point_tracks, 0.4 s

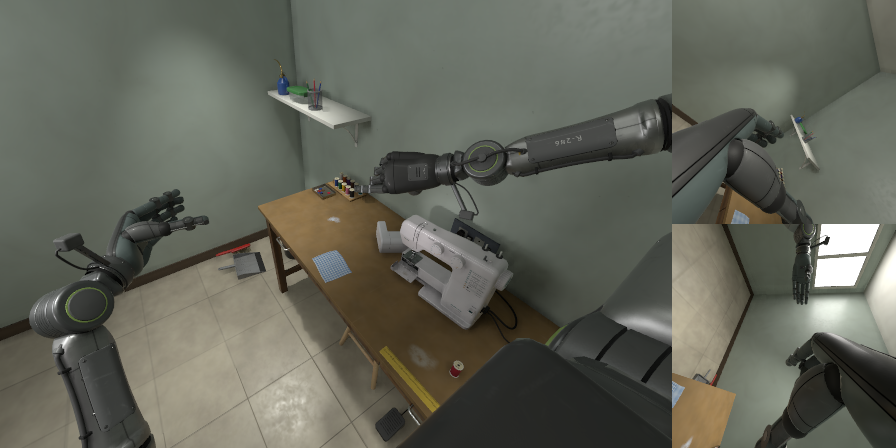R 118 -90 712, -27 0 96, -96 4 -27, 80, tips 18 -13 147, 19 119 149, 7 52 88, -12 47 79, -26 46 71. L -310 -33 586, 70 -45 55, 71 41 -58, 114, tips 18 13 147, 25 -124 148, 5 -124 149, -15 -125 145, -33 -123 122. Head -34 38. Camera 929, 0 -79 -62
0: (405.9, 180.2, 0.596)
1: (399.7, 187.1, 0.725)
2: (363.2, 187.4, 0.699)
3: (0.018, -0.013, 0.147)
4: (0.019, 0.119, 0.149)
5: (0.007, 0.052, 0.088)
6: (-0.012, 0.047, 0.079)
7: (-0.026, 0.046, 0.071)
10: (120.6, 234.3, 0.519)
11: (199.5, 220.1, 0.547)
12: (173.3, 195.9, 0.624)
13: (0.018, 0.013, 0.147)
14: (0.025, -0.124, 0.148)
15: (0.005, -0.124, 0.149)
16: (-0.015, -0.125, 0.145)
17: (-0.033, -0.123, 0.122)
head: (-0.594, 0.663)

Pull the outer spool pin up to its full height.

0: (427.7, 160.8, 0.662)
1: (416.8, 192.9, 0.775)
2: (394.1, 164.5, 0.779)
4: (0.018, 0.124, 0.147)
6: (-0.012, 0.048, 0.079)
7: (-0.025, 0.046, 0.071)
10: (120.7, 234.4, 0.519)
11: (199.5, 220.1, 0.547)
12: (173.2, 195.9, 0.624)
